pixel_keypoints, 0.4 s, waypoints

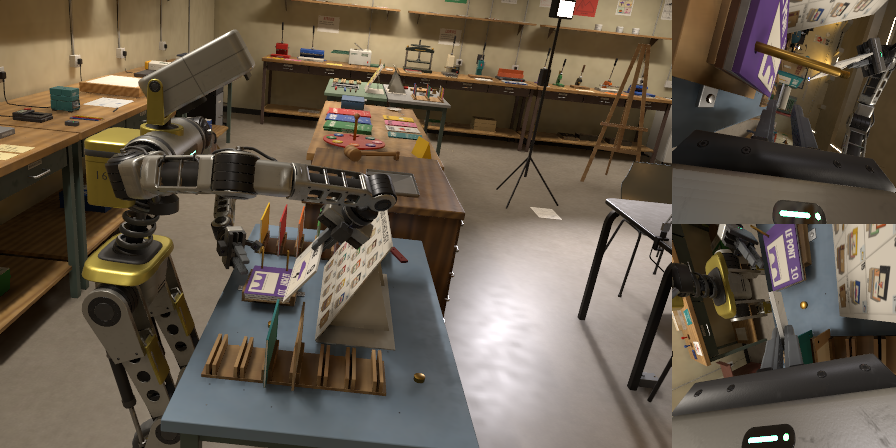R -37 49 1285, -60 54 59, 77 60 24, 5. L -245 110 1533, 42 46 -78, 19 -89 -42, 22. Base. Camera 742, 10 -93 -35

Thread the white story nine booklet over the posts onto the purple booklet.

R500490537466501552471510550 L409495501416507493416529491 B500500500
